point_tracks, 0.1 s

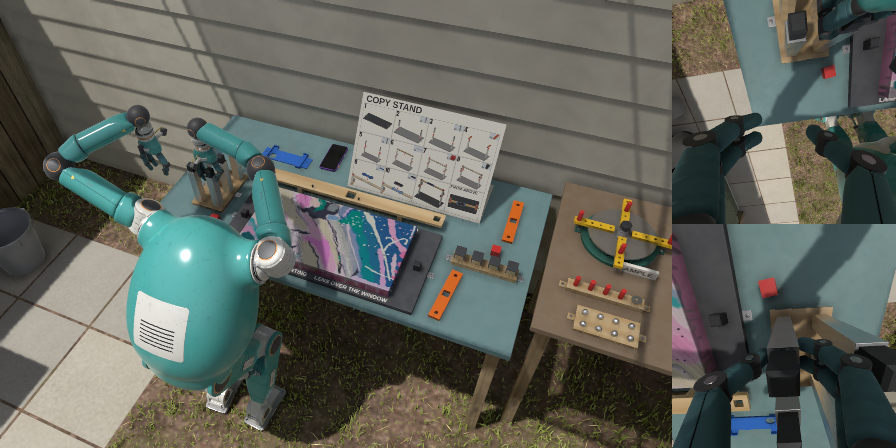R -469 -178 2159, 4 66 75, -92 -28 29, 27, tips 0 -23 146, 12 22 147, -12 22 147. L -629 -198 2039, 5 65 76, 82 41 -40, 48, tips 0 33 145, 12 -32 147, -12 -32 147. Base. Camera 2346, -4 -66 -75
0: (203.7, 151.8, 2.068)
1: (215.8, 177.3, 2.152)
2: (205.1, 174.1, 2.165)
3: (0.000, -0.023, 0.146)
4: (0.012, 0.022, 0.147)
5: (-0.012, 0.022, 0.147)
10: (147.9, 141.7, 1.948)
11: (164.7, 170.8, 2.025)
12: (151.4, 163.7, 2.052)
13: (0.000, 0.033, 0.145)
14: (0.012, -0.032, 0.147)
15: (-0.012, -0.032, 0.147)
base: (0.000, 0.000, 0.000)

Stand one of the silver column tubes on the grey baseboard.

0: (203.7, 151.8, 2.068)
1: (213.9, 176.8, 2.154)
2: (207.0, 174.7, 2.163)
3: (0.000, -0.008, 0.139)
4: (0.012, 0.010, 0.143)
5: (-0.012, 0.010, 0.143)
10: (147.9, 141.7, 1.948)
11: (164.7, 170.8, 2.025)
12: (151.3, 163.7, 2.053)
13: (0.000, 0.033, 0.146)
